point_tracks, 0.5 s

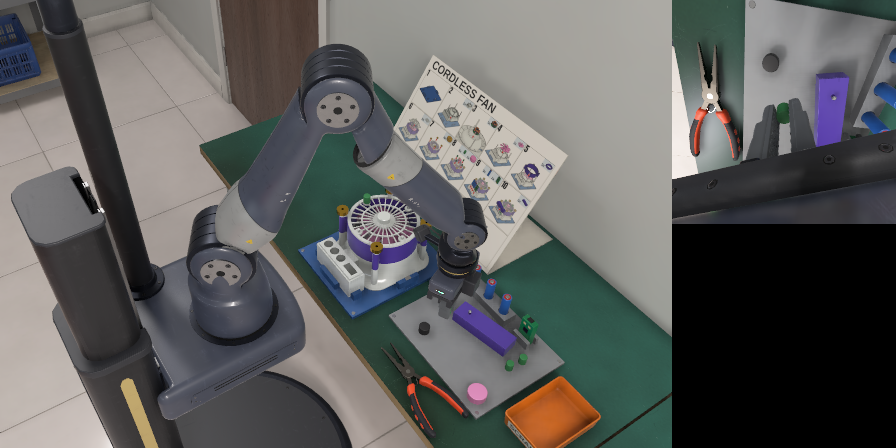R 208 156 1295, 0 70 72, 54 -60 59, 14. Base. Camera 1128, 1 -70 -72
0: (454.5, 264.7, 1.209)
1: (442.4, 312.8, 1.285)
2: (450.4, 300.7, 1.305)
base: (0.000, 0.000, 0.000)

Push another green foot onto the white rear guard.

0: (435.7, 199.3, 1.256)
1: (426.4, 247.0, 1.337)
2: (431.2, 240.5, 1.349)
